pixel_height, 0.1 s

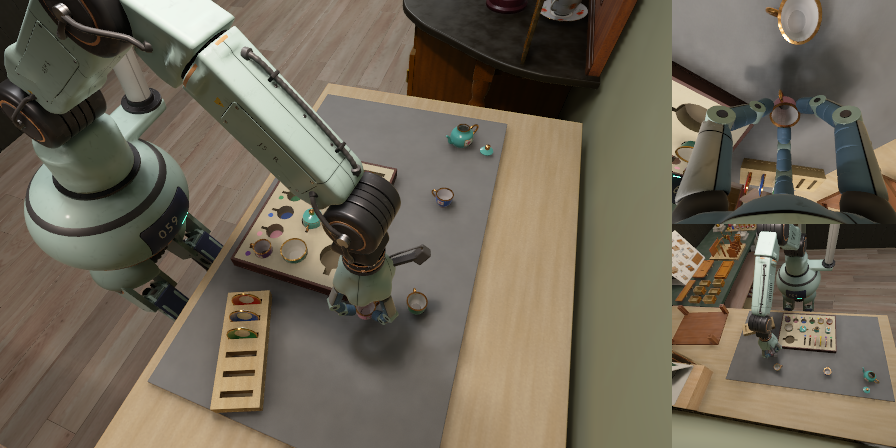R -3 622 290, -1 100 0, -25 0 -97, 31, tips 0 -22 146, 21 12 146, -21 12 146. Base. Camera 682, -7 80 60, 100 8 0

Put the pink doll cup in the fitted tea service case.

R354289085500476500485t500506498i492495497m509494496
